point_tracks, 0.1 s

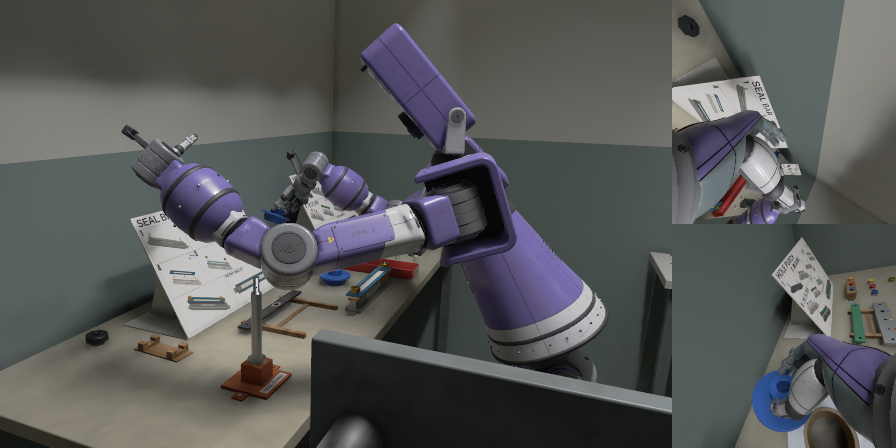R -186 -47 1728, -74 65 17, 29 8 95, 36, tips 15 22 124, 23 72 125, 6 73 125, -10 42 56. L -329 -147 1172, 26 -52 81, 49 -65 -58, 84, tips 15 3 125, 24 -96 126, 6 -97 126, -10 -40 66. Base. Camera 533, 2 -97 -22
0: (304.5, 183.8, 1.708)
1: (273.5, 207.5, 1.702)
2: (280.4, 209.4, 1.755)
3: (0.015, 0.022, 0.124)
4: (0.023, 0.072, 0.125)
5: (0.006, 0.073, 0.125)
6: (-0.010, 0.042, 0.056)
10: (154.5, 180.7, 1.074)
11: (191.6, 137.4, 1.142)
12: (175.9, 172.3, 1.202)
13: (0.015, 0.003, 0.125)
14: (0.024, -0.096, 0.126)
15: (0.006, -0.097, 0.126)
16: (-0.010, -0.040, 0.066)
base: (0.000, 0.000, 0.000)

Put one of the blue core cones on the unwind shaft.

0: (303.5, 178.2, 1.665)
1: (270.4, 199.7, 1.655)
2: (274.8, 202.6, 1.694)
3: (0.016, 0.041, 0.120)
4: (0.022, 0.063, 0.123)
5: (0.006, 0.063, 0.122)
6: (-0.010, 0.043, 0.056)
10: (154.5, 180.8, 1.074)
11: (191.6, 137.5, 1.142)
12: (175.9, 172.3, 1.201)
